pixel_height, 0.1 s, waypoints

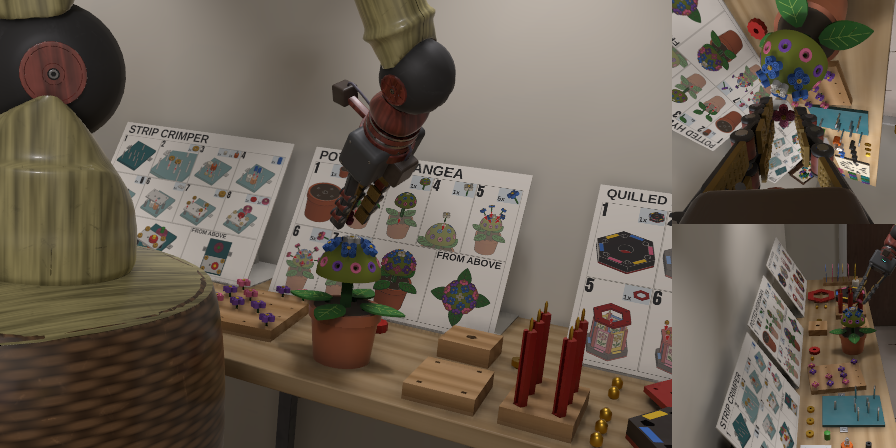R 34 186 1043, -19 68 71, -69 42 -59, 23. Base. Camera 412, 2 19 98, 100 -8 0

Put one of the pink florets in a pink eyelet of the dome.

R367250186526513514499 B500500500
